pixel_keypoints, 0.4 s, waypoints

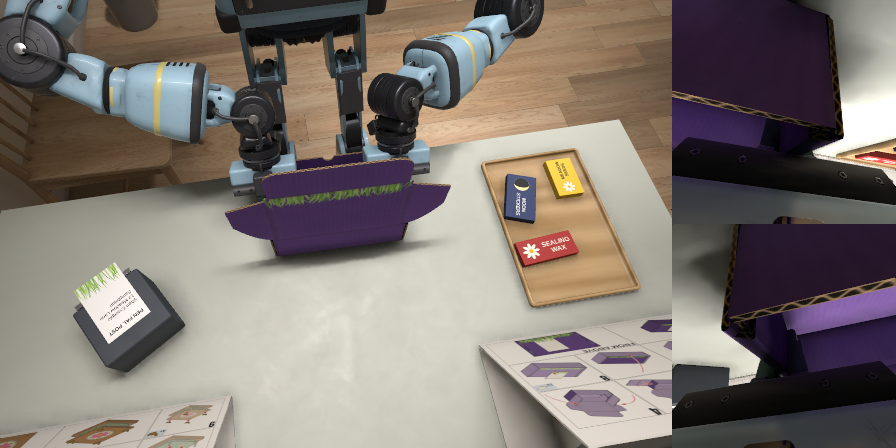R -114 -2 830, 10 86 51, 99 -13 4, 9. L 113 -31 850, 7 85 51, 99 -13 6, 10. Base. Camera 784, -2 -42 -91

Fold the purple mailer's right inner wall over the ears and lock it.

R427417523433504522445502521 L559389513566477510554479510 B500500500
